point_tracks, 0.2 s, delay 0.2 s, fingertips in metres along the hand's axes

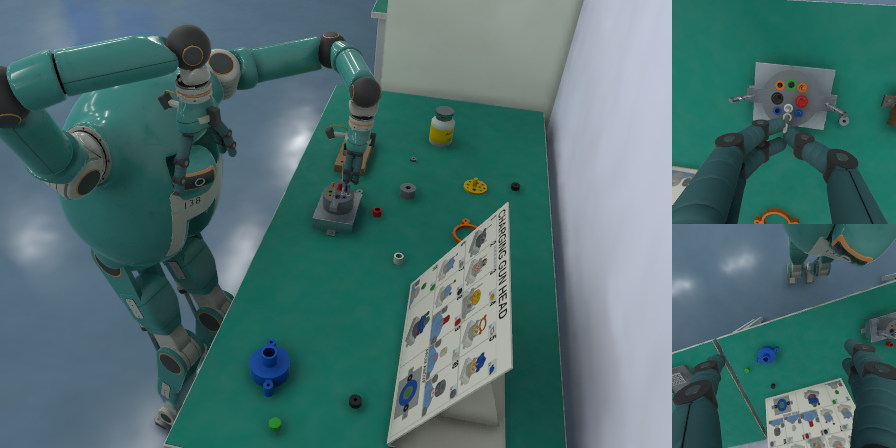R -246 -107 1165, -3 77 64, 46 -56 69, 126, tips 0 -75 146, 12 74 147, -12 74 147. L 41 -119 1605, -12 82 56, 16 -54 83, 0, tips 0 8 145, 12 -7 147, -12 -4 145. Base. Camera 1067, 3 -77 -64
0: (195.8, 108.7, 1.088)
1: (178.4, 185.9, 1.114)
2: (226.1, 147.1, 1.215)
3 thumb: (0.000, -0.075, 0.146)
4 index: (0.012, 0.074, 0.147)
5 middle: (-0.012, 0.074, 0.147)
10: (357.8, 135.0, 1.538)
11: (351.6, 175.0, 1.613)
12: (350.6, 178.7, 1.597)
13 thumb: (0.000, 0.008, 0.145)
14 index: (0.012, -0.007, 0.147)
15 middle: (-0.012, -0.004, 0.145)
base: (0.000, 0.000, 0.000)

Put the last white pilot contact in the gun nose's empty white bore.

0: (195.7, 108.7, 1.088)
1: (178.3, 185.9, 1.114)
2: (226.0, 147.1, 1.215)
10: (357.8, 136.3, 1.540)
11: (351.6, 176.2, 1.616)
12: (350.5, 180.0, 1.599)
13 thumb: (0.000, 0.004, 0.144)
14 index: (0.012, -0.001, 0.145)
15 middle: (-0.012, -0.005, 0.146)
